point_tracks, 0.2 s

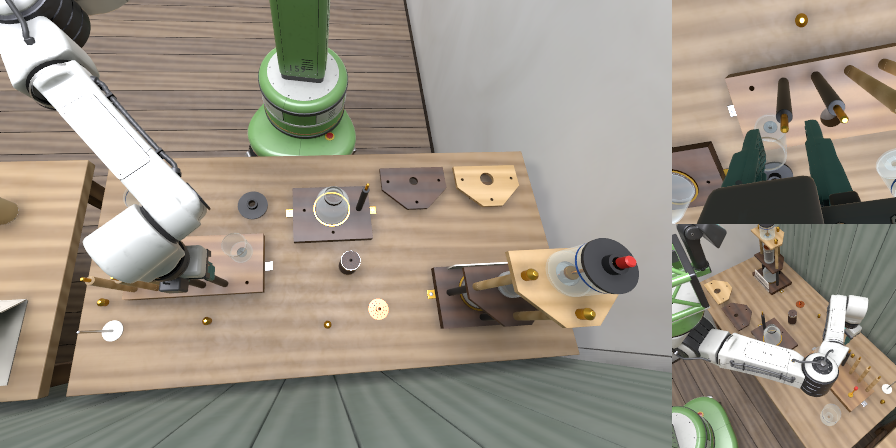R -270 96 587, -7 31 95, -100 4 -8, 36. Base. Camera 1541, 7 -31 -95
0: (169.0, 260.1, 0.473)
1: (211.7, 271.3, 0.590)
2: (182.2, 272.9, 0.585)
base: (0.000, 0.000, 0.000)

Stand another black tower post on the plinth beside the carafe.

0: (174.9, 261.8, 0.494)
1: (215.0, 272.4, 0.610)
2: (186.5, 273.9, 0.605)
